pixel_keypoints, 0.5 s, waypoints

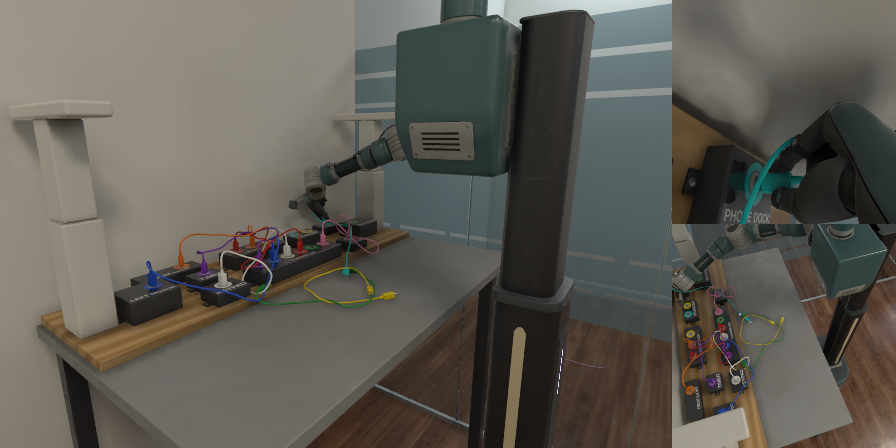R -47 -26 1496, 45 69 57, -54 -30 79, 0, tips 8 37 125, 20 59 128, 6 45 63, -10 43 56, -22 41 51. Base. Camera 402, -1 -97 -23

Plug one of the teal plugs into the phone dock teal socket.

R472449495488486501486485495t508518495i499478492m500501500r500500500l500500500 B500500499
